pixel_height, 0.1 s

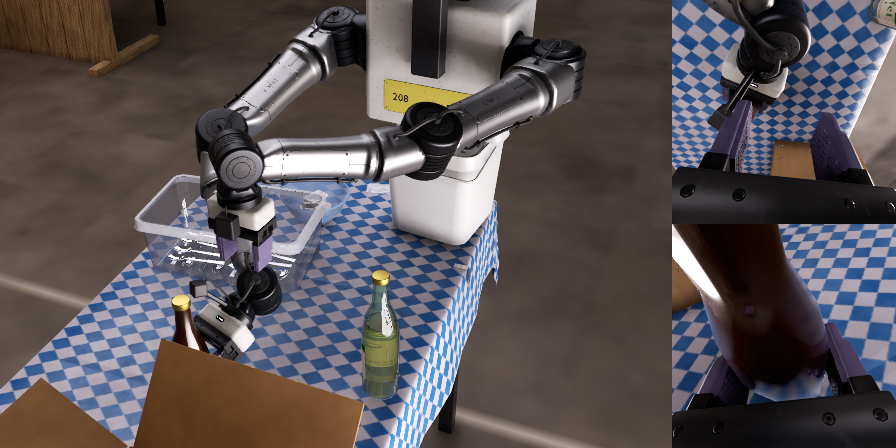R -267 946 1048, -64 41 -65, -72 0 70, 63. L -166 759 1103, 0 100 0, 88 0 -48, 54. Base. Camera 1058, -1 54 84, 100 3 0

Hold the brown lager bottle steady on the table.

R191364112500500500490 L244253299 B500500500
